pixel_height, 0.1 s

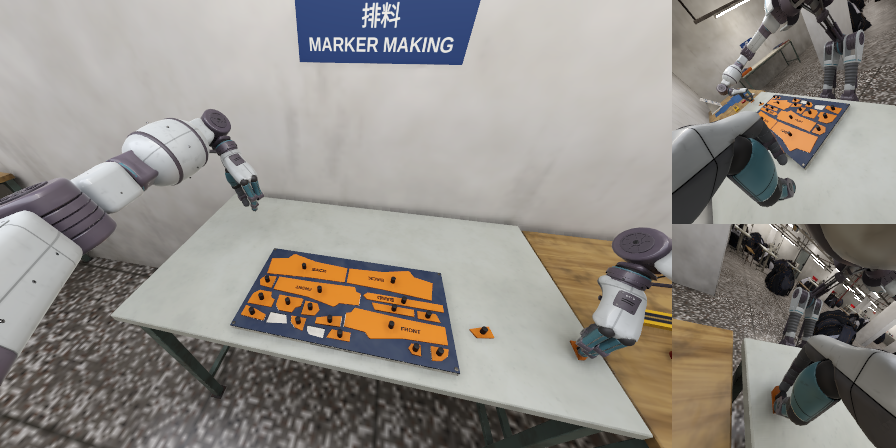R 600 574 246, -6 100 -5, -72 -8 -69, 2, tips 21 42 153, 24 74 155, 9 54 93. L -285 429 635, 6 100 -5, -80 7 60, 13, tips 21 -35 154, 23 -81 155, 9 -54 92. Base. Camera 603, 0 63 78, 100 0 0

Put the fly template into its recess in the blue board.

R585344029500500500498t501506498i501494498m500499496 L249203175t500500500i500500500m499500500 B500500500
